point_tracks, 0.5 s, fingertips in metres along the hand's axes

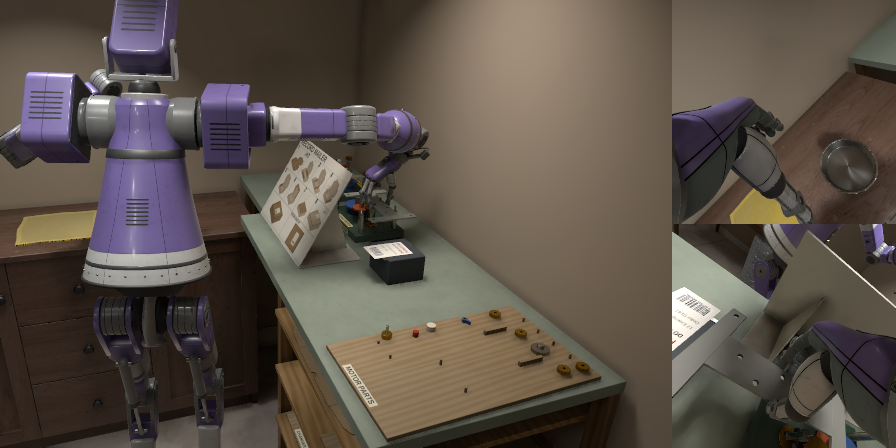R 128 -65 1645, -3 92 40, -94 11 -32, 41, tips 15 18 124, 24 74 126, 6 74 126, -10 43 56. L -664 -263 1758, -4 92 39, 9 40 -91, 96, tips 15 12 123, 21 -106 124, 4 -106 125, -13 -107 122. Base. Camera 725, 4 -92 -39
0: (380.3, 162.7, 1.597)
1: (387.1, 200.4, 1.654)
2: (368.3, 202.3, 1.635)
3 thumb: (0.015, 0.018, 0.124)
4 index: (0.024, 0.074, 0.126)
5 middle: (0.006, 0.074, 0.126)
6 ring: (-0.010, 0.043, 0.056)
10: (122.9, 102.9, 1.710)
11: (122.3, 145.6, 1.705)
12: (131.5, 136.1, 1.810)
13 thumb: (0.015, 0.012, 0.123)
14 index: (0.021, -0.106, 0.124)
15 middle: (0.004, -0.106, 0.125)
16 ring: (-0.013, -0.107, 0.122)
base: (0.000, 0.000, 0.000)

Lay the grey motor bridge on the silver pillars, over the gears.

0: (380.1, 162.2, 1.599)
1: (384.7, 200.1, 1.654)
2: (370.4, 201.5, 1.639)
3 thumb: (0.017, 0.047, 0.116)
4 index: (0.022, 0.059, 0.122)
5 middle: (0.005, 0.060, 0.121)
10: (123.2, 103.1, 1.713)
11: (122.6, 145.6, 1.707)
12: (131.8, 136.2, 1.813)
base: (0.097, 0.003, 0.027)
